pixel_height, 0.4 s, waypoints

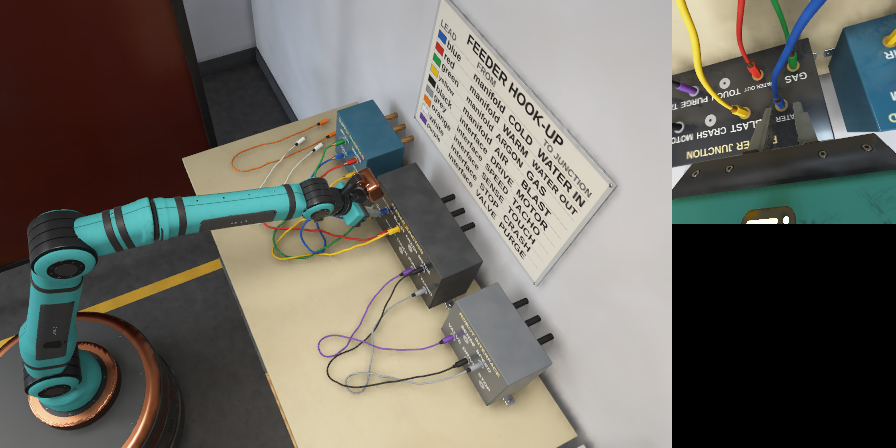R 131 1210 806, 69 65 32, -42 0 91, 26. Camera 1352, 2 85 53, 100 -3 0

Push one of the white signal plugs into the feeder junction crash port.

R342178152500499499503
